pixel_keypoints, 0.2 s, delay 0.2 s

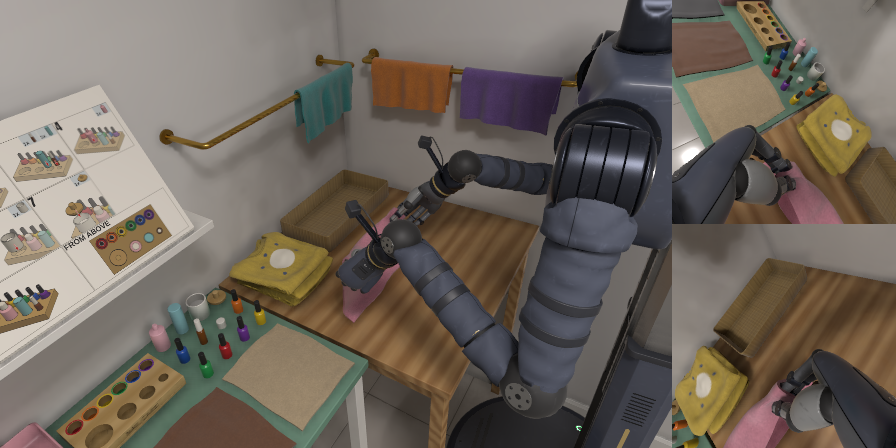R 146 -15 1172, -74 66 13, 13 -5 99, 0, tips 15 38 124, 21 50 126, 5 49 126, -13 47 122, -28 49 109. L 35 86 1041, 0 -4 100, 68 -73 -3, 0, tips 14 -38 125, 21 -51 126, 7 -51 126, -13 -46 122, -27 -49 110. Base. Camera 858, -8 -81 -58

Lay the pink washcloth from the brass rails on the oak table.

R582450525548499522549498528t506542475i496474486m500488493r500501500l500501500 L505574531509560527502570527t506455474i497527486m498513493r500500500l500500500 B500500500
